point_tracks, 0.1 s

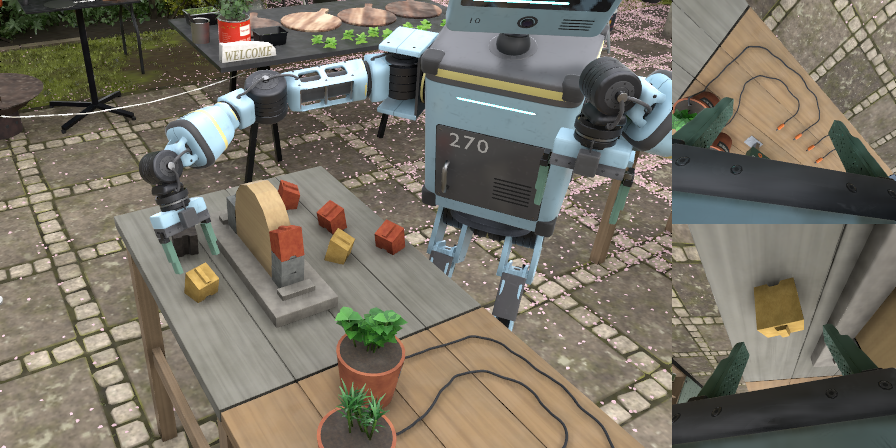R -300 75 1401, 30 92 26, 68 -39 62, 86. L 397 -31 1078, -4 84 55, 89 27 -36, 110. Base. Camera 1771, 3 -84 -55
0: (175.3, 206.0, 1.370)
1: (175.0, 268.4, 1.368)
2: (214.8, 247.4, 1.434)
10: (593.5, 138.8, 1.012)
11: (616.3, 215.1, 1.055)
12: (535.6, 194.5, 1.101)
base: (0.000, 0.000, 0.000)

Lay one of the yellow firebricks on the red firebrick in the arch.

0: (177.6, 218.0, 1.383)
1: (177.3, 279.9, 1.380)
2: (216.4, 258.6, 1.447)
10: (593.5, 138.9, 1.012)
11: (616.3, 215.1, 1.055)
12: (535.7, 194.5, 1.101)
